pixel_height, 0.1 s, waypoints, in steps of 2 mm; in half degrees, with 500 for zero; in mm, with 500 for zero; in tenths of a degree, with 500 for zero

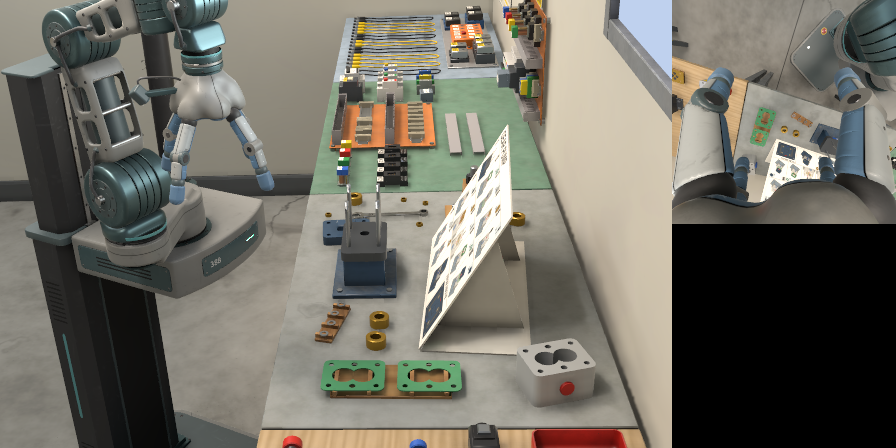R -212 537 1289, 0 100 0, 50 0 87, 160, tips 0 -93 158, 93 0 158, 0 93 158, -93 0 158. Base. Camera 1713, -2 44 90, 100 5 0

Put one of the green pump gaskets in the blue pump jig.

R215170588 B545503590
